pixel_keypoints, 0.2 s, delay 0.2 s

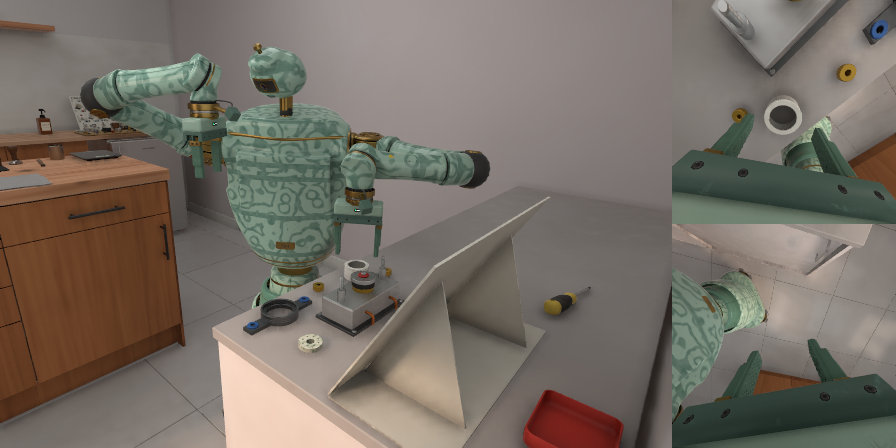R -301 -128 967, -3 94 33, -25 31 -91, 65. L 50 62 985, -3 95 32, -99 -7 11, 80. Base. Camera 447, 2 -95 -32

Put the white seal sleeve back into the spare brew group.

R369340500 L522490512500557511541561512 B500500500
